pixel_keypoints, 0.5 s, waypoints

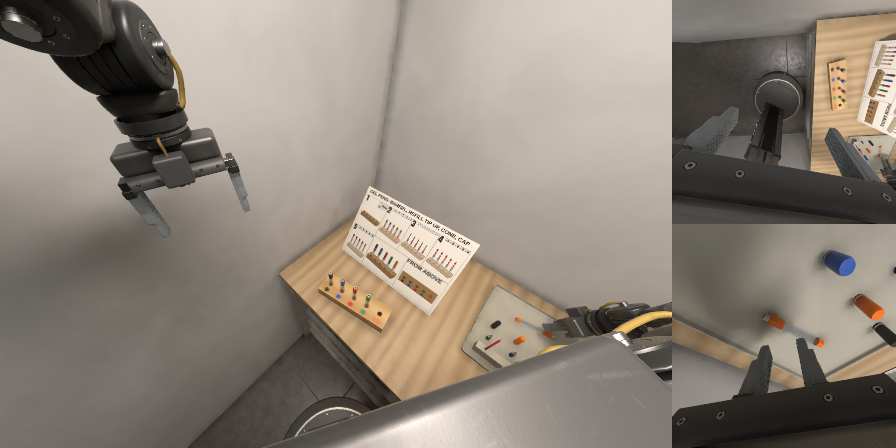R 685 319 705, -6 44 90, -98 14 -13, 32. L -208 -15 359, 4 75 67, 88 -34 33, 110. Base. Camera 792, 0 -69 -72

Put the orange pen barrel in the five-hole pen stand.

R766649505718643511714661484 L329374501 B500500500
